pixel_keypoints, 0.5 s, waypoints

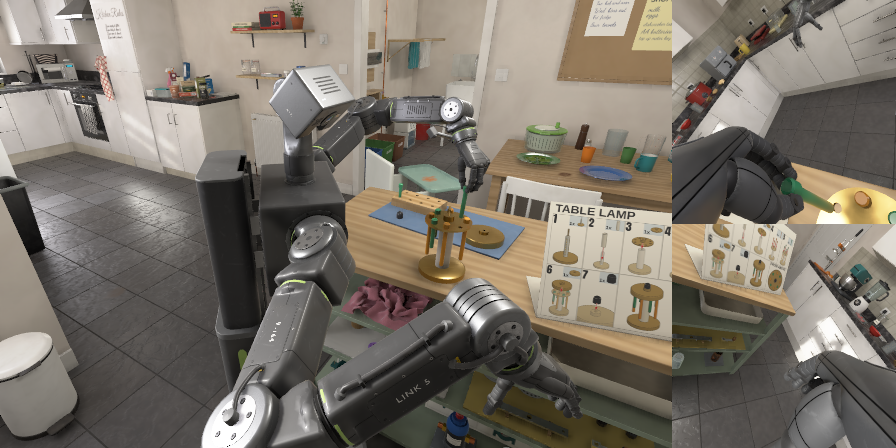R 257 246 509, 1 89 46, 99 -8 14, 81, tips 13 -10 103, 18 89 104, 3 90 105, -11 90 102, -24 88 86. L 345 -98 981, 1 88 47, -37 -43 82, 12, tips 13 -28 105, 20 -52 105, 6 -52 105, -9 -35 47, -18 -35 43. Base. Camera 1476, -1 -89 -45

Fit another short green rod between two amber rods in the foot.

R705666501651772501718756501 L635389505626452498631457508t500491498i500504499m500505498r500500500l500500500 B500500500
